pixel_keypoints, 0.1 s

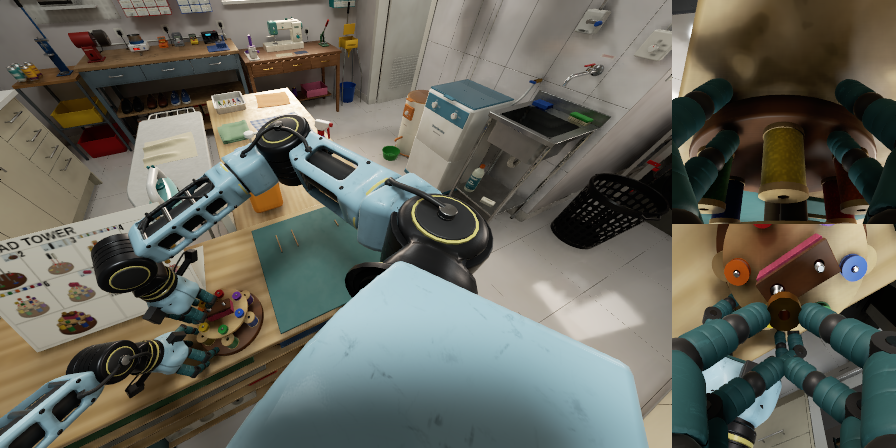R -314 198 507, 1 63 77, 99 10 -10, 15, tips 19 -15 130, 19 16 131, -19 6 128, -19 -7 128. L -353 323 585, 21 37 90, -81 -46 37, 60, tips 19 38 131, 19 -38 131, -19 -38 131, -19 37 131. Base. Head -60 50. Camera 684, 0 -64 -77

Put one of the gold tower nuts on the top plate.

R330601517356630513364631516t500507498i500487495m500497499r500503499 L325693511356668511376700506t500500500i500500500m500500501r500506501 B500500500 E500500
